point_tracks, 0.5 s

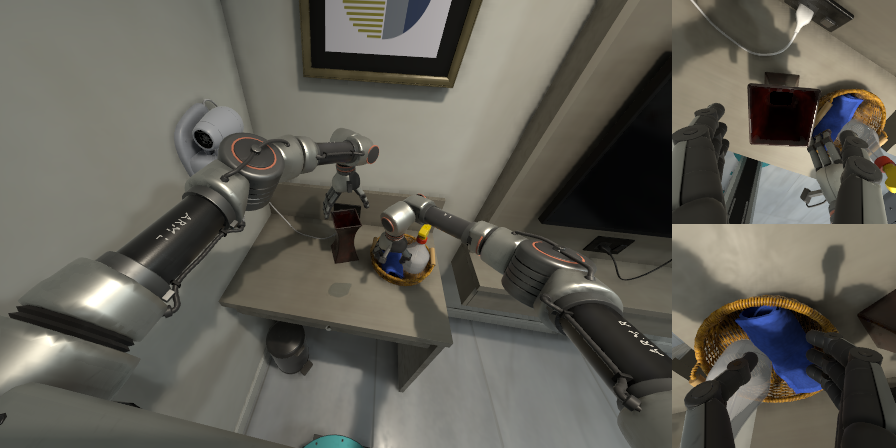R 205 121 833, 13 59 80, -88 -31 37, 56, tips 0 -40 145, 23 33 146, 0 33 146, -23 33 146. L 36 -58 800, 3 73 68, 98 -16 12, 126, tips 0 76 145, 23 -74 147, 0 -74 147, -23 -74 147. Camera 1507, 0 -73 -68
0: (392.8, 238.3, 0.737)
1: (400.3, 259.4, 0.819)
2: (380.6, 252.0, 0.847)
3: (0.000, -0.040, 0.145)
4: (0.023, 0.033, 0.146)
5: (0.000, 0.033, 0.146)
6: (-0.023, 0.033, 0.146)
10: (345.1, 177.4, 0.718)
11: (364.9, 203.6, 0.808)
12: (325.0, 209.8, 0.791)
13: (0.000, 0.076, 0.145)
14: (0.023, -0.074, 0.147)
15: (0.000, -0.074, 0.147)
16: (-0.023, -0.074, 0.147)

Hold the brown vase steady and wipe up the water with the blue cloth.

0: (392.7, 238.4, 0.738)
1: (398.3, 258.6, 0.823)
2: (382.4, 252.6, 0.846)
3: (0.000, -0.034, 0.145)
10: (345.0, 177.9, 0.719)
11: (364.9, 204.0, 0.810)
12: (325.1, 210.1, 0.792)
